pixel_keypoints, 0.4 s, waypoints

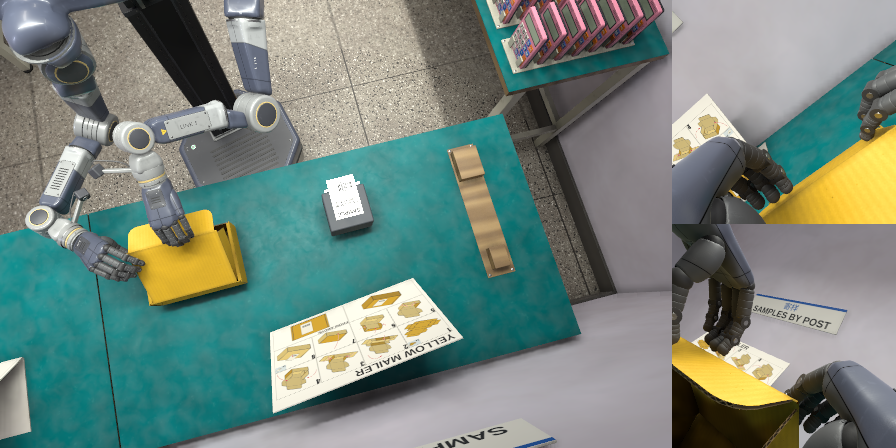R -493 91 1018, 76 41 51, 47 21 -86, 46, tips 14 16 124, 21 77 126, 4 77 125, -12 78 122, -27 80 110. L -387 13 985, 8 43 90, -26 -86 43, 46, tips 15 -16 124, 21 -77 126, 4 -77 125, -12 -78 122, -28 -80 109. Base. Camera 1937, 0 -19 -98

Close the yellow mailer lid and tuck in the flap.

R250525501301549497302558504t501500501i500498499m500500500r500500500l500500500 L321488519343505515344537519t500500500m500499500r500500500l500500500 B500500500
